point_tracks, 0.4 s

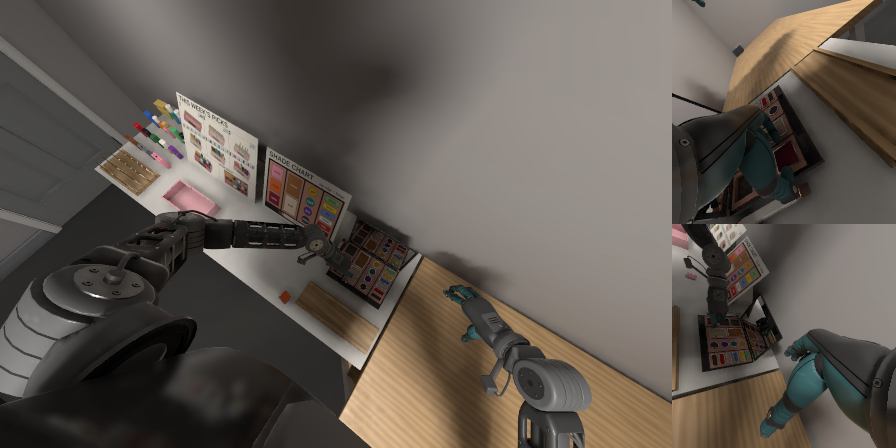R 317 238 587, -1 35 94, -18 -92 35, 96, tips 15 -12 123, 21 106 124, 4 106 125, -13 107 122. L 12 174 881, 2 33 94, -84 -51 20, 27, tips 16 -18 106, 16 -75 108, 6 -45 63, -10 -43 56. Base. Head 35 69. Camera 896, 0 -36 -93
0: (484.9, 315.3, 0.474)
1: (464.3, 338.2, 0.566)
2: (448.0, 291.1, 0.607)
3: (0.015, -0.012, 0.123)
4: (0.021, 0.106, 0.124)
5: (0.004, 0.106, 0.125)
6: (-0.013, 0.107, 0.122)
10: (337.7, 262.4, 0.767)
11: (333.1, 264.0, 0.885)
12: (343.1, 270.6, 0.876)
13: (0.016, -0.018, 0.106)
14: (0.016, -0.075, 0.108)
15: (0.006, -0.045, 0.063)
16: (-0.010, -0.043, 0.056)
base: (0.000, 0.000, 0.000)
head: (0.610, 1.201)

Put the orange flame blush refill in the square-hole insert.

0: (484.9, 315.4, 0.474)
1: (464.3, 338.2, 0.566)
2: (448.1, 291.1, 0.607)
10: (337.7, 262.2, 0.766)
11: (333.1, 263.8, 0.884)
12: (343.1, 270.4, 0.875)
14: (0.017, -0.075, 0.108)
15: (0.006, -0.043, 0.073)
16: (-0.010, -0.041, 0.065)
